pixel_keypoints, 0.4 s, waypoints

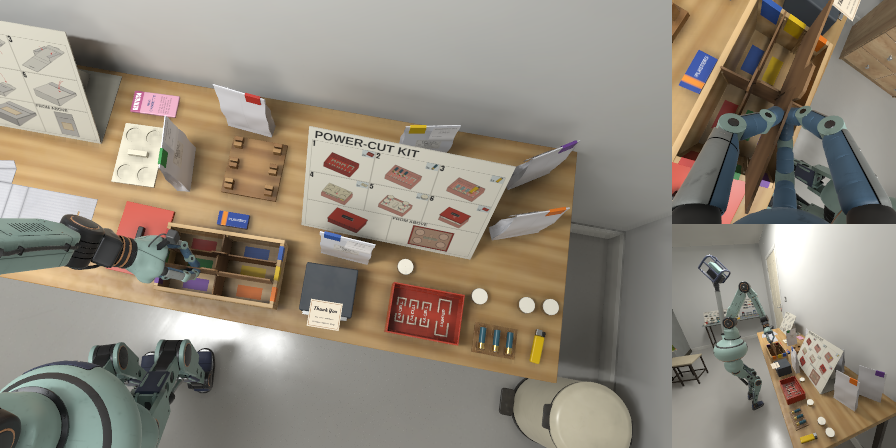R -304 96 1075, 60 26 75, -17 97 -20, 0, tips 0 -8 146, 5 4 145, -4 4 145. Base. Camera 1222, 0 -21 -98

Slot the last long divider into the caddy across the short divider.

R308550517361549517355585511t500526482i470481471m529482473 B500500500
